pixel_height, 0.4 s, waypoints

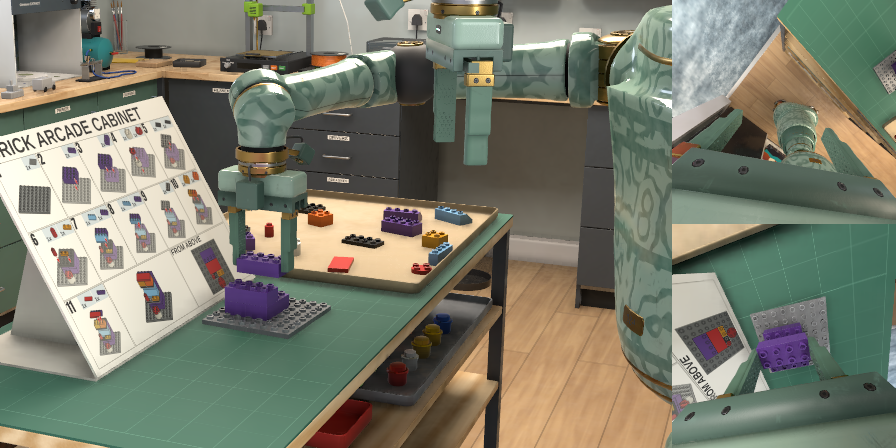R -93 425 1446, 0 100 -1, 91 -1 -42, 62. L 122 193 1072, 0 100 0, -15 0 99, 110. Base. Camera 499, 0 25 97, 100 -1 0

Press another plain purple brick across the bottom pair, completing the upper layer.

R262261070500500500490 L458139306500500500500 B500500500
